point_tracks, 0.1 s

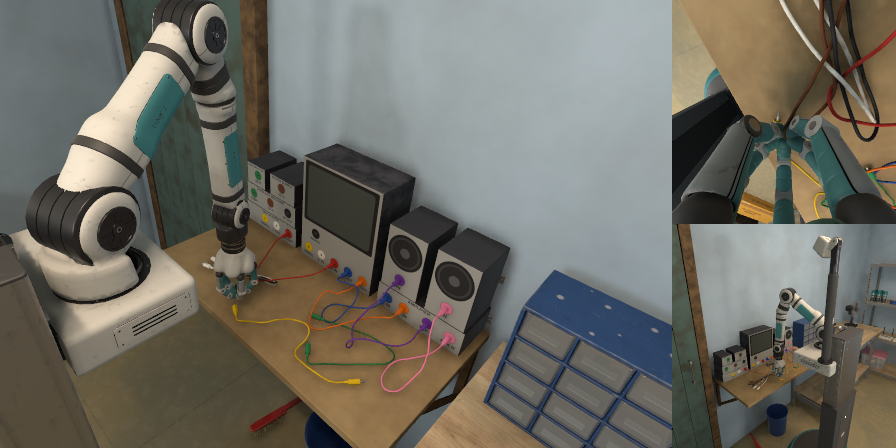R -261 181 1152, -7 83 55, 89 30 -34, 3, tips 0 -10 144, 10 -4 143, 6 8 143, -5 7 143, -9 -3 143. Base. Camera 853, 7 -83 -55
0: (233.5, 255.7, 1.086)
1: (232.8, 290.1, 1.156)
2: (239.9, 293.2, 1.148)
3: (0.000, -0.010, 0.144)
4: (0.010, -0.004, 0.143)
5: (0.006, 0.008, 0.143)
6: (-0.005, 0.007, 0.143)
7: (-0.009, -0.003, 0.143)
base: (0.000, 0.000, 0.000)

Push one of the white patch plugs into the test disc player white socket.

0: (234.3, 256.9, 1.074)
1: (233.9, 291.9, 1.143)
2: (240.3, 294.5, 1.137)
3: (0.000, -0.003, 0.140)
4: (-0.002, 0.001, 0.136)
5: (-0.002, -0.002, 0.136)
6: (0.002, -0.003, 0.136)
7: (0.002, 0.001, 0.136)
